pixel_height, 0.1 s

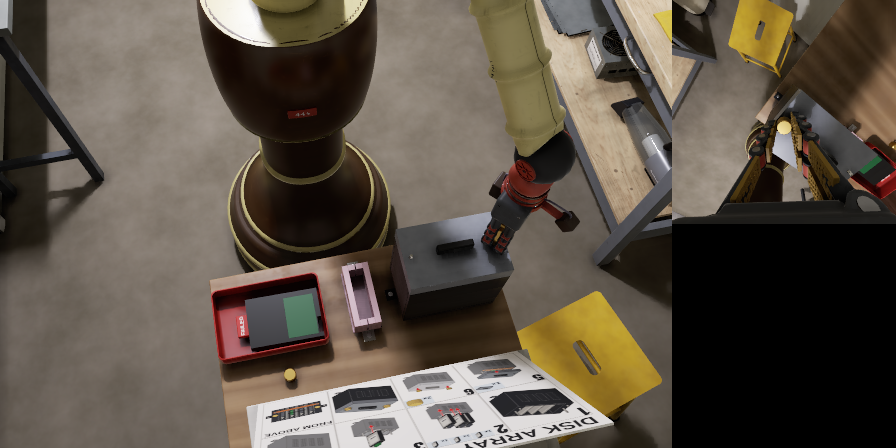R 278 1044 468, -1 100 1, -61 0 -79, 23. Base. Camera 1260, -1 90 43, 100 2 0

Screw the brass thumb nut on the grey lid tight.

R499234216500500500515 B500500500
